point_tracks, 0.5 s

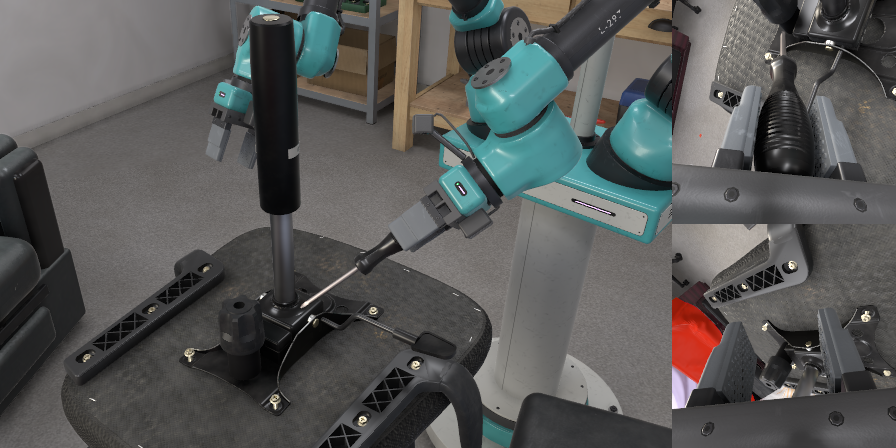R -166 -109 1078, -33 93 17, 73 14 67, 49. L 89 13 843, -79 58 21, 30 7 95, 34. Camera 1450, 0 -85 -53
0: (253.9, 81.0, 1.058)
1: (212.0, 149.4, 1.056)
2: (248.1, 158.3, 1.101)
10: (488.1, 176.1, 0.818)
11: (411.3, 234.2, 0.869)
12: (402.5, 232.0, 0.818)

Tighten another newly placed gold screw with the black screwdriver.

0: (253.9, 81.0, 1.058)
1: (212.0, 149.4, 1.056)
2: (248.1, 158.4, 1.101)
10: (468.3, 168.7, 0.807)
11: (397.5, 240.4, 0.797)
12: (405.0, 242.7, 0.778)
